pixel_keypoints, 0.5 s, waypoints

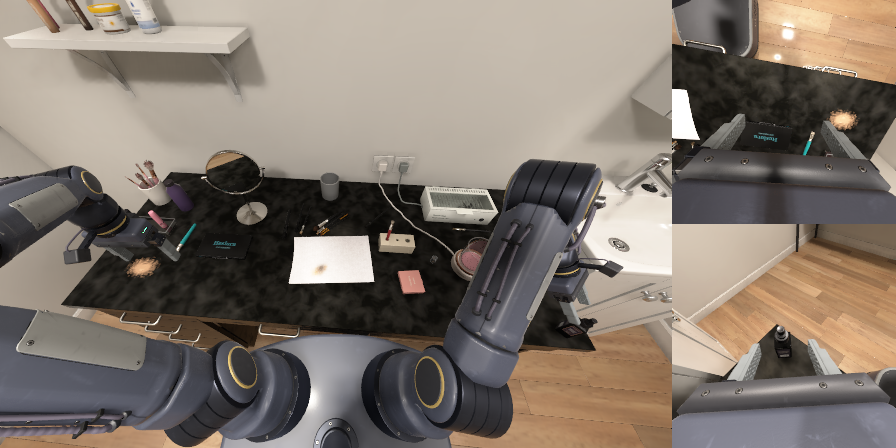R 637 224 588, 48 86 15, -77 50 -39, 67. L -463 79 560, 0 62 79, -100 0 0, 110. Head 0 52. Camera 710, 0 -62 -79

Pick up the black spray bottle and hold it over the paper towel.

R717594573744637538734663549 L278502500
